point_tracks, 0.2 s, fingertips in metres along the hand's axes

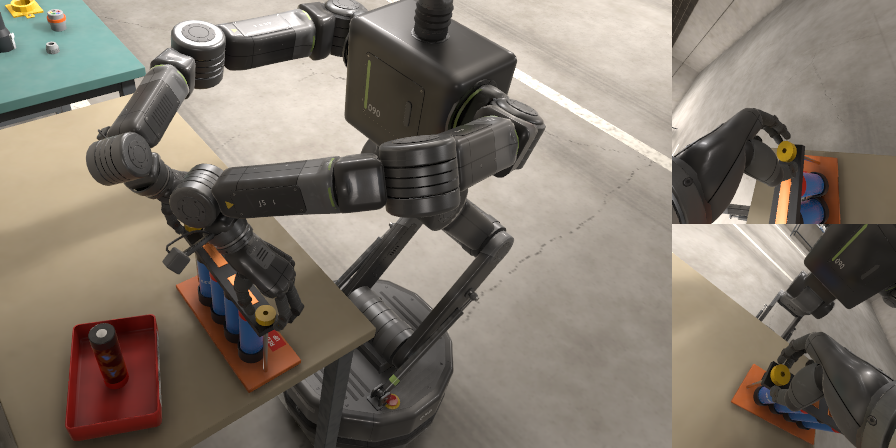R -257 -5 1048, -7 72 69, 78 -39 48, 37, tips 15 21 124, 23 73 126, 6 73 126, -10 40 66, -21 39 60. L -111 141 917, -8 72 69, -93 -31 21, 37, tips 15 -21 124, 24 -73 126, 6 -73 125, -10 -40 66, -22 -39 59. Base. Camera 925, 9 -71 -69
0: (184.4, 168.0, 0.965)
1: (177.2, 226.6, 1.035)
2: (205.7, 214.2, 1.062)
3 thumb: (0.015, 0.021, 0.124)
4 index: (0.023, 0.073, 0.126)
5 middle: (0.006, 0.073, 0.126)
6 ring: (-0.010, 0.040, 0.066)
7 little: (-0.021, 0.039, 0.060)
10: (263.9, 261.9, 0.833)
11: (247.8, 307.0, 0.923)
12: (280.4, 319.3, 0.911)
13 thumb: (0.015, -0.021, 0.124)
14 index: (0.024, -0.073, 0.126)
15 middle: (0.006, -0.073, 0.125)
16 ring: (-0.010, -0.040, 0.066)
17 little: (-0.022, -0.039, 0.059)
base: (0.000, 0.000, 0.000)

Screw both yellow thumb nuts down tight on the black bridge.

0: (184.8, 167.9, 0.965)
1: (176.6, 226.2, 1.035)
2: (205.0, 214.0, 1.063)
4 index: (0.023, 0.072, 0.126)
5 middle: (0.006, 0.072, 0.125)
6 ring: (-0.010, 0.040, 0.065)
7 little: (-0.022, 0.039, 0.059)
10: (264.0, 261.8, 0.834)
11: (247.9, 306.8, 0.923)
12: (280.6, 318.9, 0.912)
13 thumb: (0.015, -0.022, 0.124)
14 index: (0.023, -0.073, 0.126)
17 little: (-0.021, -0.039, 0.059)
